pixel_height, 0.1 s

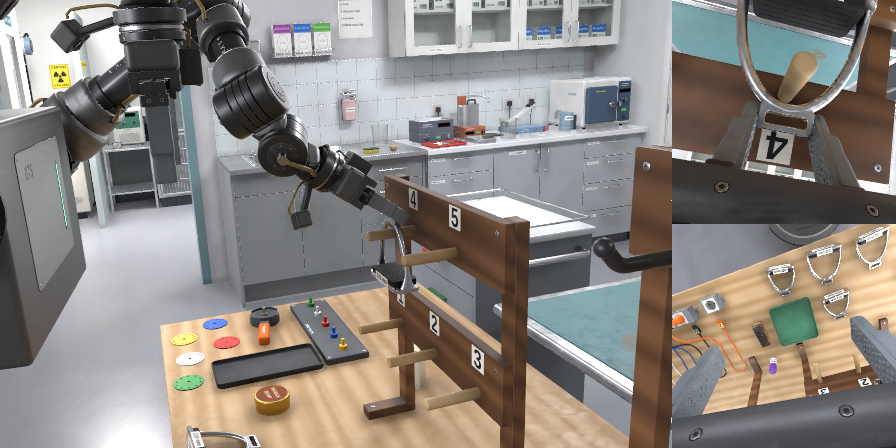R -182 94 645, 0 100 0, -21 0 98, 110. L 77 236 944, 77 59 25, -31 -1 95, 43. Camera 655, -1 26 97, 100 6 0

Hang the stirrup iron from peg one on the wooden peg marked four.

R166161561 L392215412500500500490
